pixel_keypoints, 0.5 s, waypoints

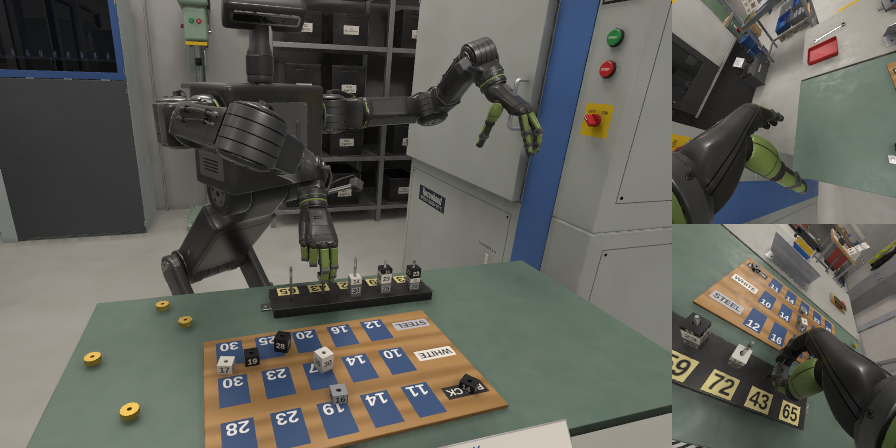R -23 105 876, -2 94 34, 22 33 -92, 19, tips 15 29 124, 23 63 125, 6 64 125, -10 43 56, -22 42 51. L 387 -178 946, -4 94 34, -72 -26 65, 96, tips 15 12 123, 21 -106 124, 4 -106 125, -13 -107 122, -28 -104 102. Base. Camera 480, 3 -94 -34

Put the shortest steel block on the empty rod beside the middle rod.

R488521517487594509489603525t501508498i500495498m500496499r500499500l501500500 L676301499643378500692388500 B500500500
